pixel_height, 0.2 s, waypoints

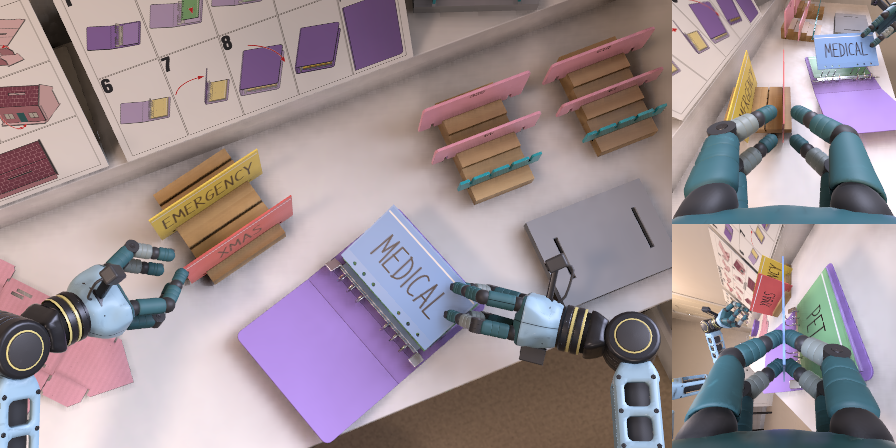R 167 1240 233, -93 23 28, 30 91 27, 0, tips 19 -6 130, 19 6 130, -19 6 130, -19 -6 130. L -205 1177 257, 66 57 48, 58 2 -82, 13, tips 19 14 131, 19 -15 131, -19 -15 131, -19 14 130. Base. Camera 1310, 1 96 26, 100 -1 0

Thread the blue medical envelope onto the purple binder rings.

R457301064500500500500t500521487i500468477m500468476r500532476 L173271121500500500501t500501500i500499500m500500500r500501500 B499501500
